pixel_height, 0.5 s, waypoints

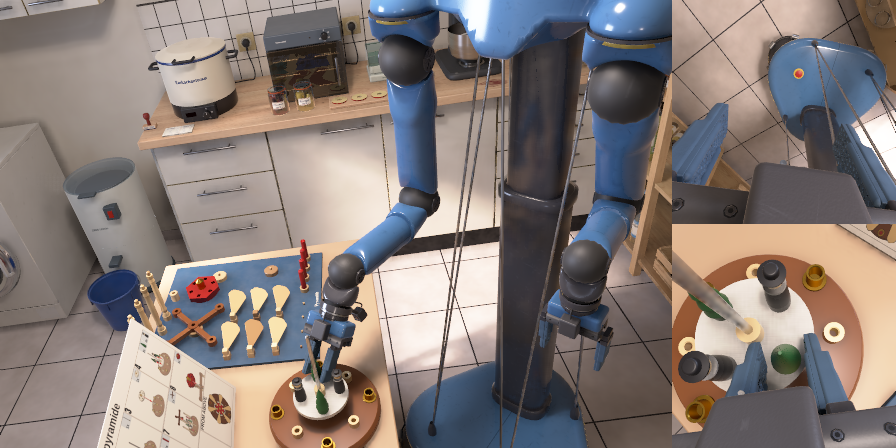R -169 923 786, -39 77 -51, -82 -3 57, 35. L 339 882 746, 0 100 0, -76 0 65, 94. Base. Camera 1008, -8 57 82, 99 14 0

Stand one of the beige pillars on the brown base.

R324336146500501500500 L571349127 B500500500
